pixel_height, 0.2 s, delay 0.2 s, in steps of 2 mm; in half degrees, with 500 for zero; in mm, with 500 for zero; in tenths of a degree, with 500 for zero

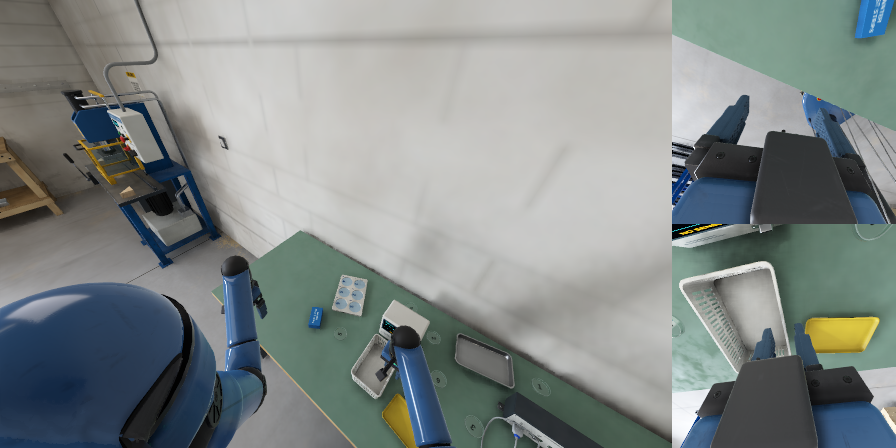R 196 871 295, 0 100 0, 78 0 -63, 30. L -307 752 455, 0 100 0, 90 0 -43, 94. Base. Camera 1784, 0 62 79, 100 0 0

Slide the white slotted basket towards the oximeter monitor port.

R392370452500500500494 L251307516 B500500500
